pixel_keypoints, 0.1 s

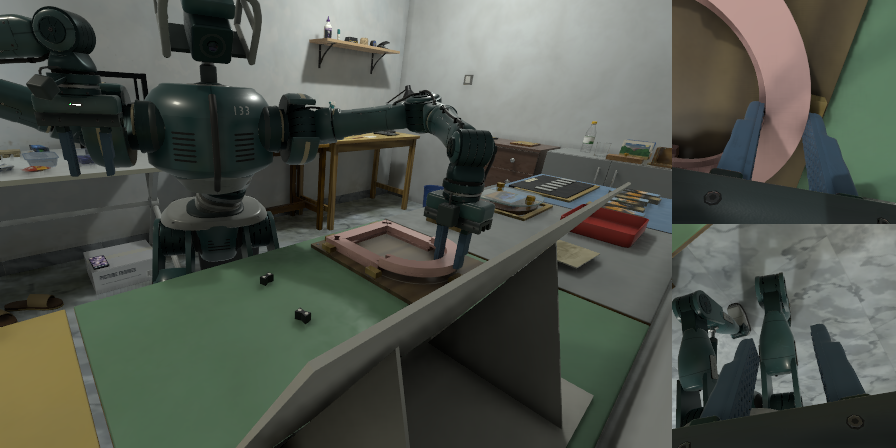R -423 -97 600, -6 93 36, -93 8 -36, 41. L 216 65 662, -6 93 36, 67 31 -68, 31. Base. Camera 337, 6 -93 -36

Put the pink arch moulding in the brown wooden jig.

R243306500 L621464504618558511601547497
